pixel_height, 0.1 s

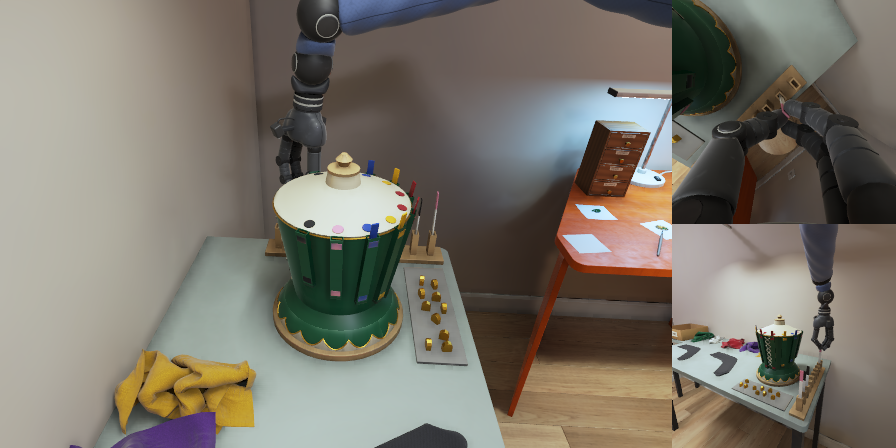R -70 447 894, -11 99 1, -64 -8 76, 0, tips 0 -6 176, 15 9 178, -15 7 177. Base. Camera 619, 1 52 85, 100 -3 0

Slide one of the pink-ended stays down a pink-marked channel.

R298181182t500508497i500492497m500495498 B500500500
